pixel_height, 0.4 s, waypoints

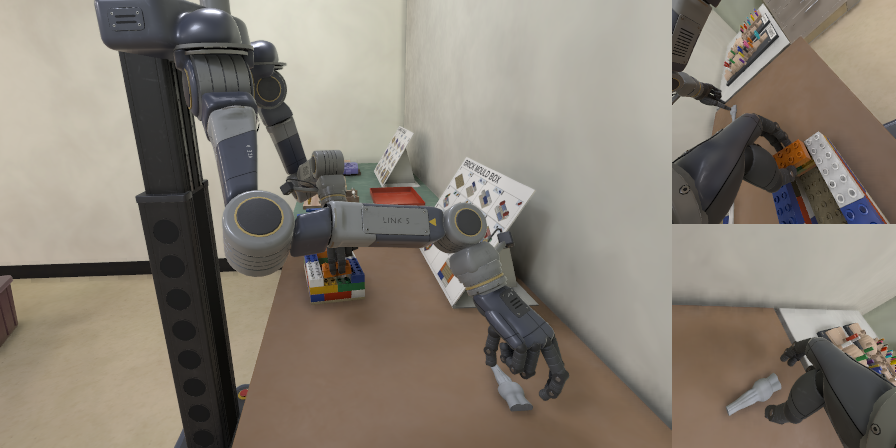R 263 412 488, 0 100 0, 63 0 -78, 71, tips 15 4 124, 23 90 126, 6 90 125, -10 40 66, -22 39 60. L -14 376 819, 5 100 8, -15 -7 99, 26, tips 14 -26 124, 24 -67 125, 6 -67 124, -10 -43 56, -22 -42 51. Base. Camera 465, -1 32 95, 100 3 0

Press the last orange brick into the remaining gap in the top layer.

Rt500499500i500500500m500500500r500500500l500500500 L333266083498499504485t502479494i499510498m500511496r500500500l501501501
